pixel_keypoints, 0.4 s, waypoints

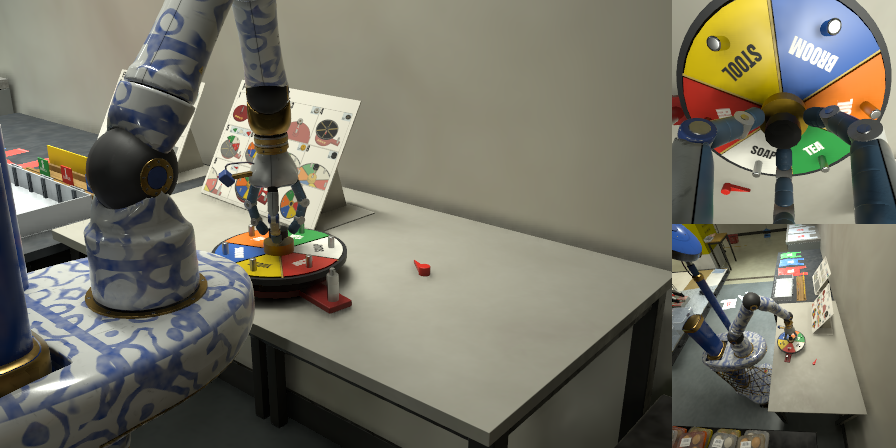R -106 10 1364, 4 93 35, -1 -35 93, 44, tips 0 -30 146, 26 15 147, -26 15 147. Base. Camera 576, -2 -94 -35

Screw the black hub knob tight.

R438413500454511510429503490t500500500i500500500m501499500
